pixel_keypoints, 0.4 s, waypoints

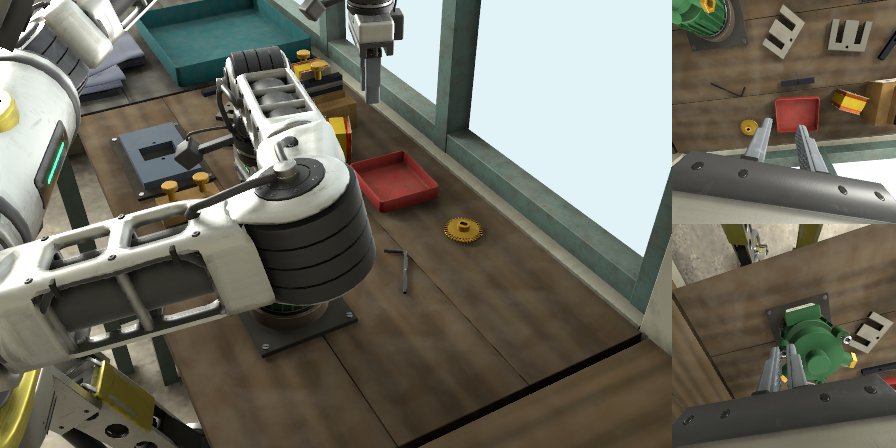R -73 17 844, 3 80 60, -42 -54 73, 9. L 50 -200 1025, 3 80 60, -12 -60 79, 34. Base. Camera 679, -3 -80 -60

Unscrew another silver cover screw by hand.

R431393500447522510431518490 L532178501530285501535309501 B499500500
